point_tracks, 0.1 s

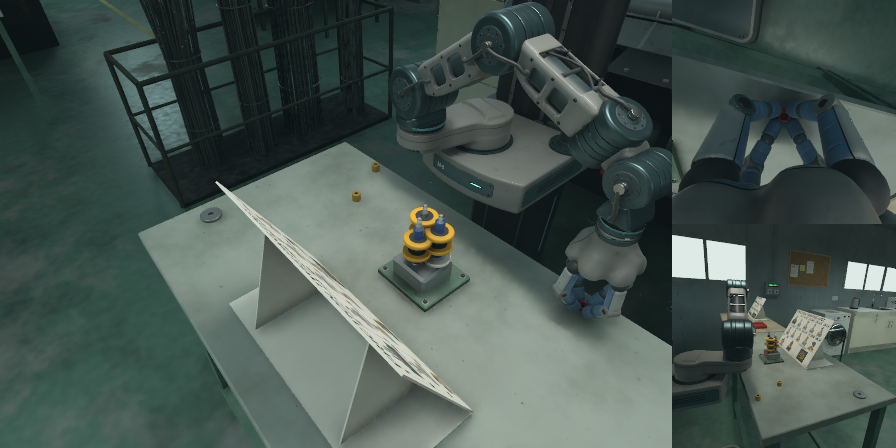R 432 135 776, 7 76 65, 12 64 -76, 15, tips 0 -17 157, 17 0 156, 0 16 157, -17 0 156. Base. Camera 1503, -6 -76 -65
0: (606.3, 251.5, 0.698)
1: (578.4, 293.4, 0.789)
2: (589.2, 308.8, 0.763)
3: (0.000, -0.017, 0.157)
4: (0.017, 0.000, 0.156)
5: (0.000, 0.016, 0.157)
6: (-0.017, 0.000, 0.156)
base: (0.000, 0.000, 0.000)

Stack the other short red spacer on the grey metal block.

0: (606.8, 250.7, 0.697)
1: (581.0, 295.9, 0.782)
2: (587.3, 304.8, 0.767)
3: (0.000, -0.016, 0.156)
4: (0.015, 0.000, 0.155)
5: (0.000, 0.012, 0.155)
6: (-0.014, 0.000, 0.155)
